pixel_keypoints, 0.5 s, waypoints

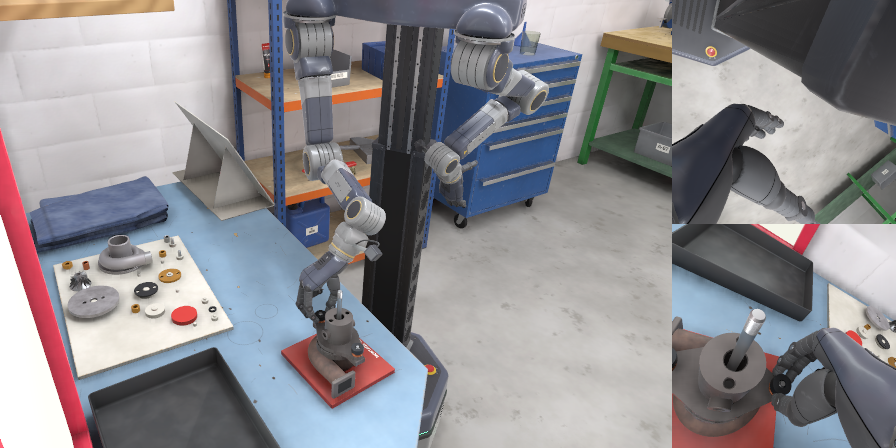R -33 197 1194, 2 92 38, -93 16 -34, 16, tips 11 31 124, 24 62 125, 5 62 125, -10 43 56, -22 42 51. L 376 -127 1593, 73 -20 66, 30 -77 -56, 96, tips 15 12 123, 21 -106 124, 4 -106 125, -13 -107 122, -28 -104 102. Base. Camera 869, 3 -86 -50

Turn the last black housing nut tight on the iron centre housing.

R481559499492629501473635498t499494499i501505500m500506500r500499500l500500500 L602443500 B500500500
